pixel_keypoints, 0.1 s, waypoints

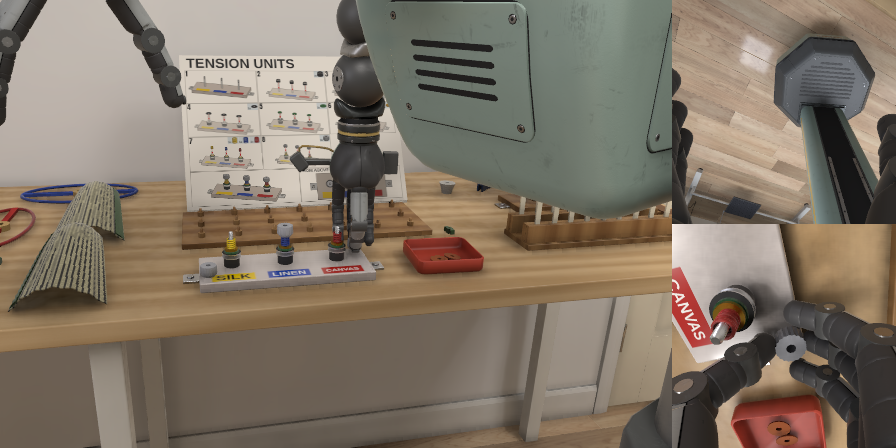R 28 21 896, -2 94 33, -7 -33 94, 16, tips 0 -14 143, 23 9 144, 0 20 147, -23 10 144. L -210 -109 508, -2 94 34, 81 -18 56, 126, tips 0 76 145, 23 -74 147, 0 -74 147, -23 -74 147. Base. Camera 356, 2 -94 -34

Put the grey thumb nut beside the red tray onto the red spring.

R521355482519479489517473475t500501500i500502501m500491498r500501501 L233107499334299500155315499 B500500500
